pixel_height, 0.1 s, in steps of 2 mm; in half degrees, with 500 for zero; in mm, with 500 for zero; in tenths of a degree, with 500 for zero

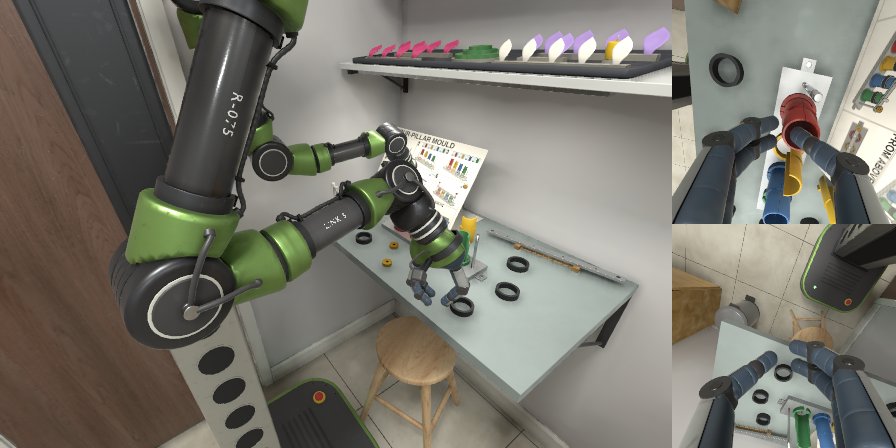R 157 447 451, 10 99 3, -86 7 51, 13, tips 0 -16 146, 12 14 147, -12 14 147. L 174 510 944, -6 100 -5, 78 8 62, 13, tips 0 16 145, 12 -14 146, -12 -14 146. Base. Camera 1484, -4 52 85, 100 8 0

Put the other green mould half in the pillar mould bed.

R436296518500500500499t500500500i500500500m500500500 L397190507500477499501t500500500i500500500 B500500500
